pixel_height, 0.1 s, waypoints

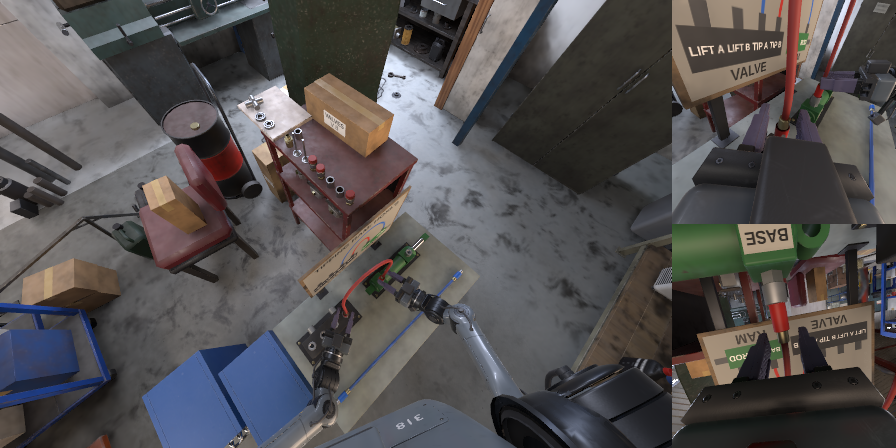R 188 873 184, -76 27 60, -62 0 -79, 40. L 33 873 54, 31 15 94, 95 0 -31, 40. Base. Camera 1027, 0 90 43, 100 0 0

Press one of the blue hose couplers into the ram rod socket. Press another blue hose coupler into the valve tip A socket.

R384277154499500499500 L344313153499500501500 B500500500
